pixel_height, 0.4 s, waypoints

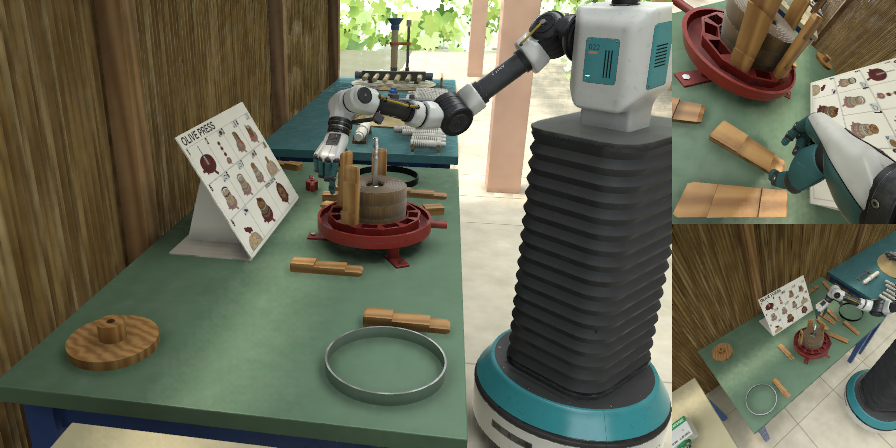R 1 499 1572, 0 100 0, -35 0 -94, 27, tips 15 18 125, 15 76 126, 6 44 74, -10 41 66, -21 39 59. Base. Camera 560, 0 36 93, 100 0 0

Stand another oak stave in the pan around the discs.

R336201016501500500499t500500500i500499500m500500500r500500500l500500500
